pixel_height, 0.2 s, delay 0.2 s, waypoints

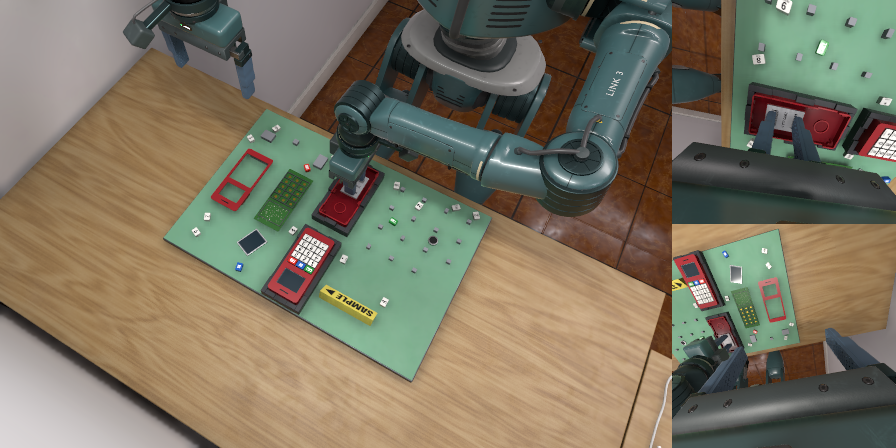R -175 575 529, 0 100 1, -87 -1 49, 110. L 43 793 474, 0 100 0, -50 0 -87, 24. Base. Camera 838, 1 90 44, 100 -1 0

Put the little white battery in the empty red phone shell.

R213072262500500499500 L353184031501500501500 B500500500
